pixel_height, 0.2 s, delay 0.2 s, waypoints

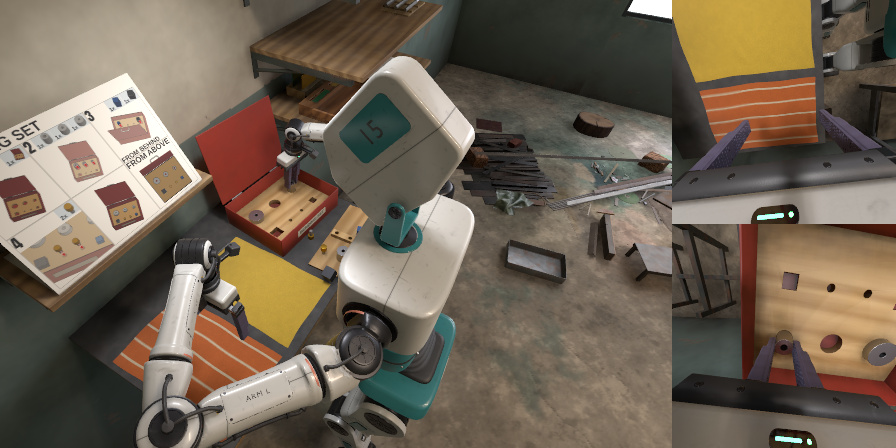R -151 974 1110, -12 99 8, -58 0 -81, 31. L -256 828 434, 0 100 0, 88 0 -47, 128. Base. Camera 1039, 2 74 68, 100 -3 0

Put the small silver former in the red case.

R290183055500500500469 L220320212 B500500500
